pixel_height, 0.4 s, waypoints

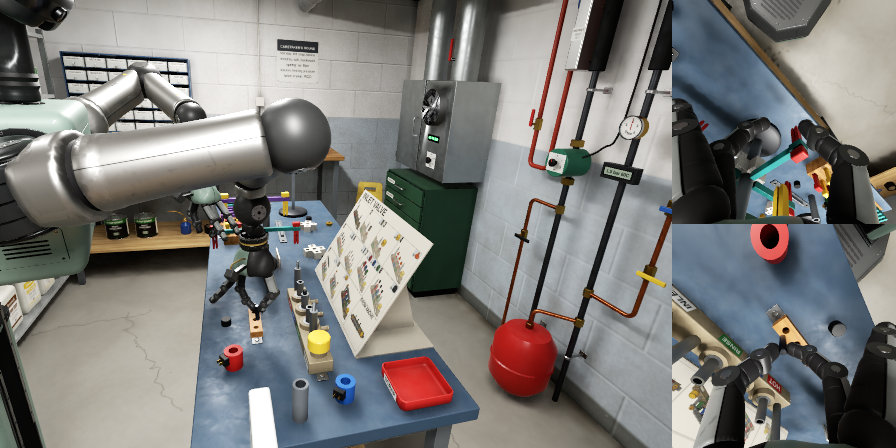R -160 485 758, 1 100 0, -95 1 30, 5, tips 0 -13 144, 23 98 133, 0 10 146, -23 102 130. L -353 411 1018, -1 100 0, -86 -1 51, 32, tips 0 26 145, 23 -101 131, 0 -24 146, -23 -102 129. Base. Camera 564, 2 35 94, 100 -5 0

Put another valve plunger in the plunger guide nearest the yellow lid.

R287285132501518501495t500520490i500491506m500470481r500490509 L205229153500500500501t500500500i500498498m500500500r500500500 B500500500
